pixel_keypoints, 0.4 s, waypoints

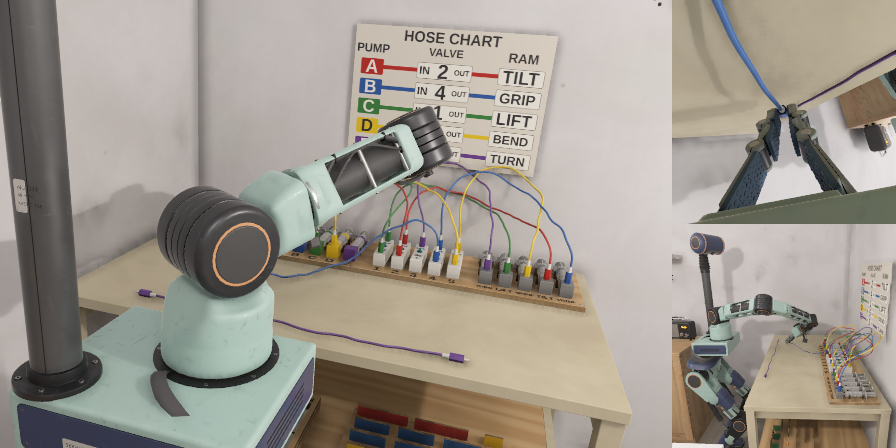R -213 90 1131, -72 67 -20, 51 32 -79, 13. Camera 1295, 7 -95 -31

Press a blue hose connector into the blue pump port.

R440394488410470508416475520
